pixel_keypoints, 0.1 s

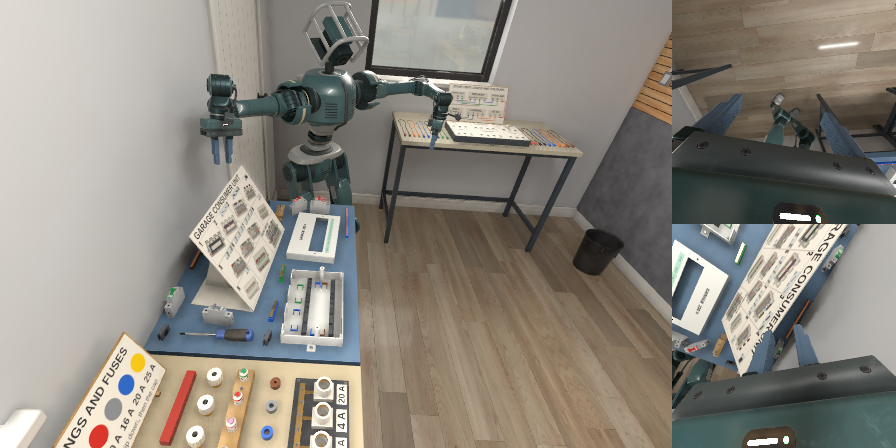R -343 -195 1079, -9 92 38, -72 21 -66, 28. L 473 -396 1730, -6 81 59, -34 53 -77, 110. Base. Camera 847, 6 -81 -58

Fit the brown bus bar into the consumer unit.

R373355500381415496364414504 L601341500 B500500500
